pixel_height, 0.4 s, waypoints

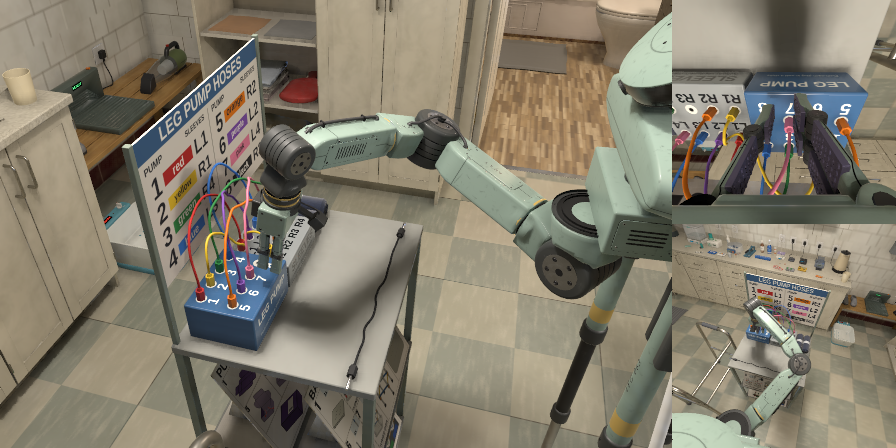R -124 717 842, -17 98 10, -29 4 -95, 21. Camera 858, 0 60 80, 100 1 0

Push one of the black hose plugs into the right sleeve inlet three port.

R302241148503455474500
